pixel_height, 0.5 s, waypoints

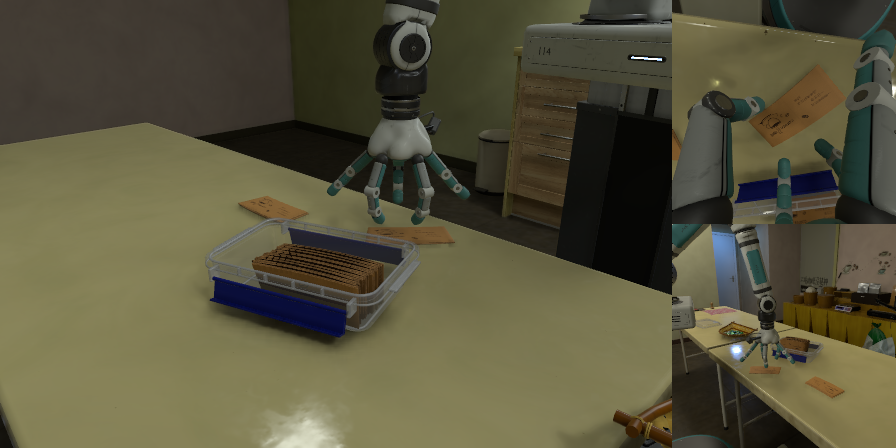R 95 304 810, 0 100 0, -10 0 -99, 82, tips 0 -49 146, 110 -36 131, 29 40 146, -29 40 146, -113 -37 129. Camera 357, -1 38 92, 100 3 0

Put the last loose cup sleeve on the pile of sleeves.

R409220031500492499501t500500500i502499498m499499500r501499500l500500500
